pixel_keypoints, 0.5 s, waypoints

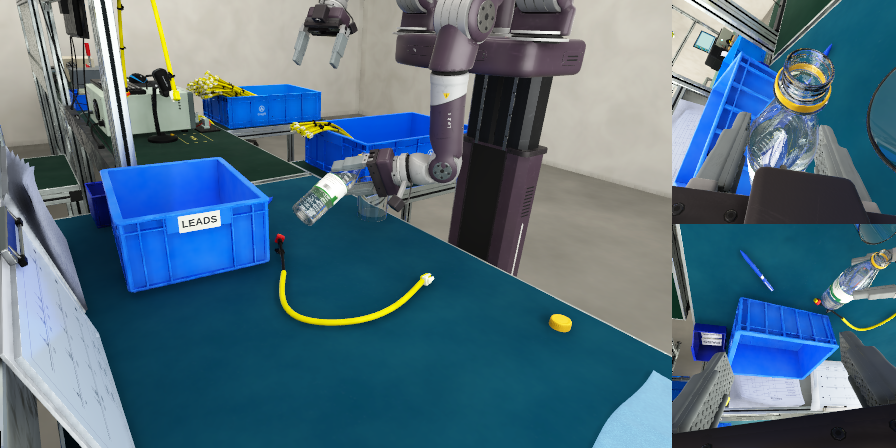R -48 -394 1078, -28 96 -5, 86 23 -45, 94. L 16 -102 1000, -91 8 40, 34 70 63, 58. Camera 425, 3 -92 -40

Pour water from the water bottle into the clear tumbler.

R493185500 L557420504510446498500413507
